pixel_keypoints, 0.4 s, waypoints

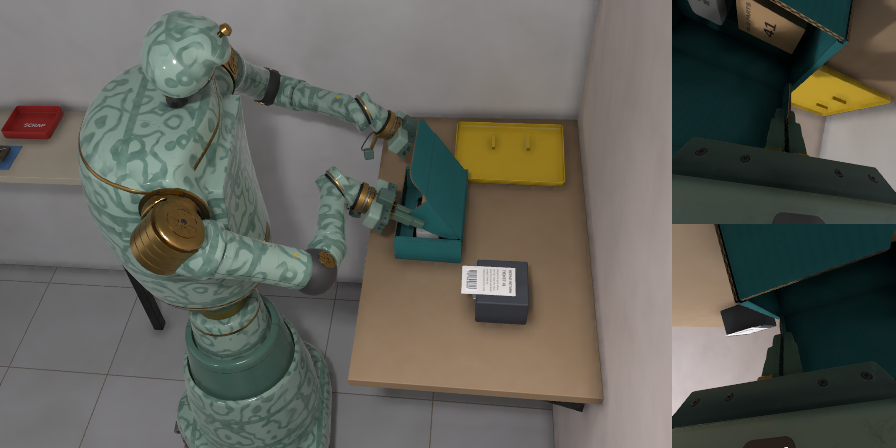R 188 -6 1736, 92 37 12, 24 -78 58, 2. L 234 -173 1846, 83 42 37, 3 -69 72, 2. Base. Camera 1424, -10 -66 -74

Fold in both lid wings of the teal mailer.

R525490520576509511577502509 L544375522590394513589407509 B500499501
